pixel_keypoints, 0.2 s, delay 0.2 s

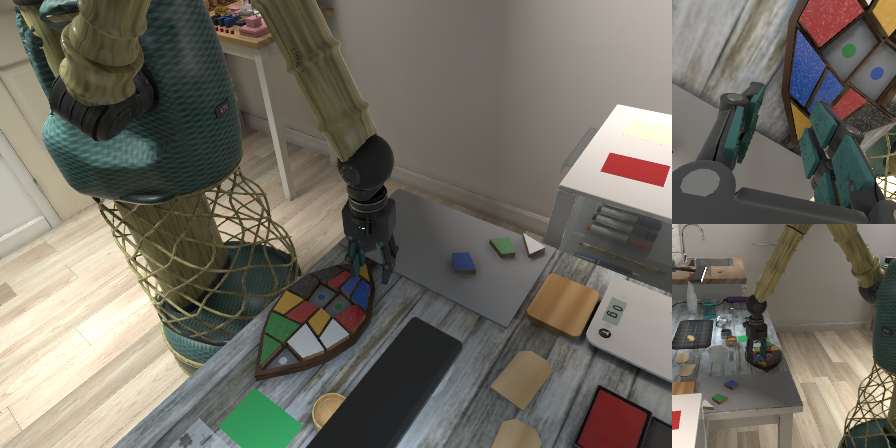R 69 77 824, 10 75 66, -92 -17 34, 46. Camera 668, -10 -75 -65

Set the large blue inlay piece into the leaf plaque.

R588470511604544517569544503
